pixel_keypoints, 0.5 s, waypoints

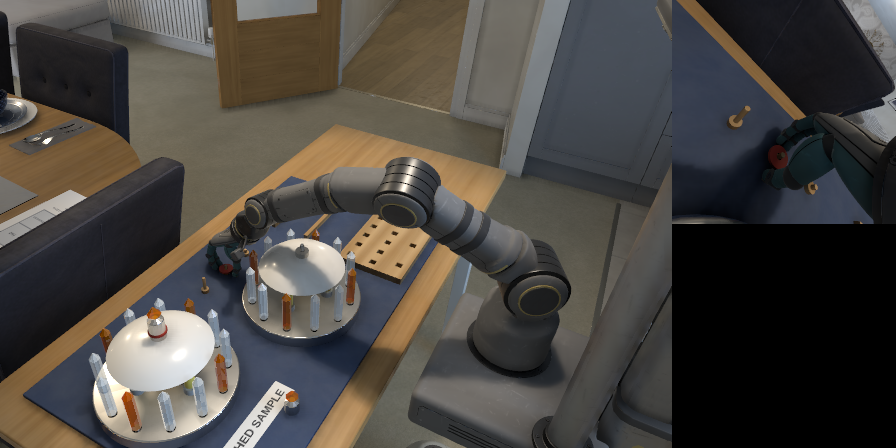R -236 95 1155, -4 81 58, -85 -34 41, 37, tips 13 15 105, 20 64 105, 6 64 105. Base. Camera 1607, 4 -81 -59

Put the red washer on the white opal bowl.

R385496499396566504385559494t500508500i500490500m500490500 B500500500
